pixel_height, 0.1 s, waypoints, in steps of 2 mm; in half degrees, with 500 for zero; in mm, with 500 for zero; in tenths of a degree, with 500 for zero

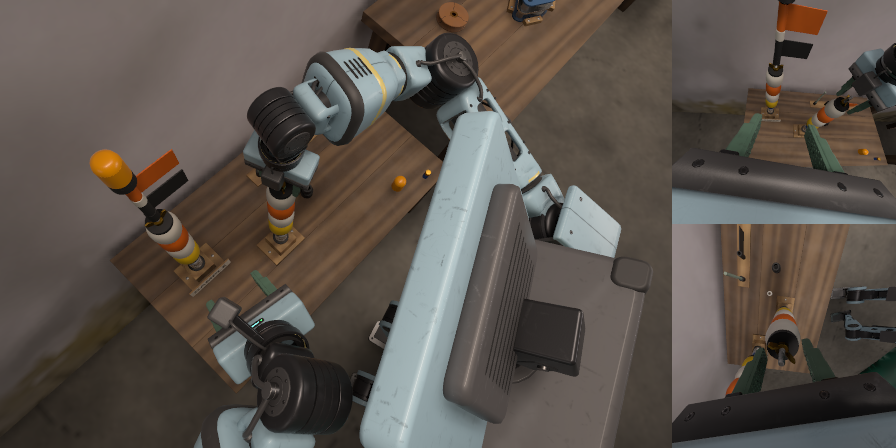R -10 682 299, 0 100 2, 93 0 -38, 49. L -63 571 80, -42 71 56, 80 0 60, 60. Base. Camera 1698, 12 94 31, 99 -13 0

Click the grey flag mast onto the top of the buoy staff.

R281182507500476499463 L236293563 B500500500
